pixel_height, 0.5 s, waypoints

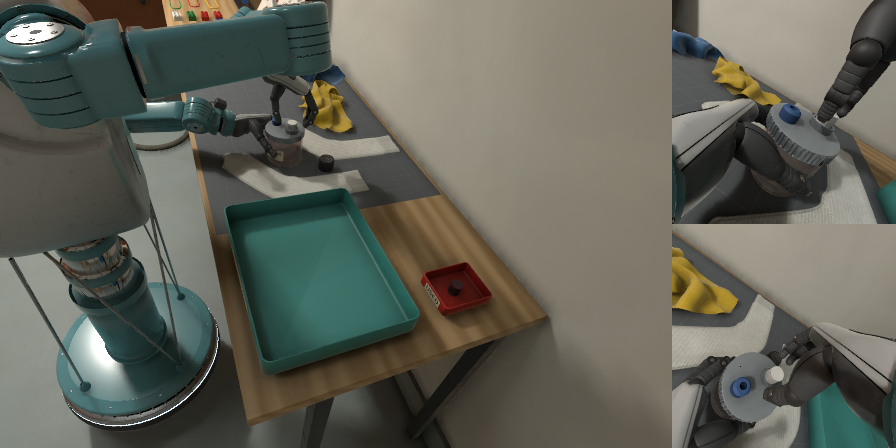R -53 473 830, 0 100 0, 100 0 4, 51, tips 15 14 124, 21 81 126, 4 80 126. L -72 557 845, 82 37 -44, -48 0 -88, 86, tips 15 6 124, 22 -94 125, 5 -95 125. Base. Camera 600, 8 70 71, 99 -11 0

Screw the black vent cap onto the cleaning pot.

R296109152500470500503t500498500i500501500m500501500 L283143042500500500485t497468502i499528499m500515499 B500500500
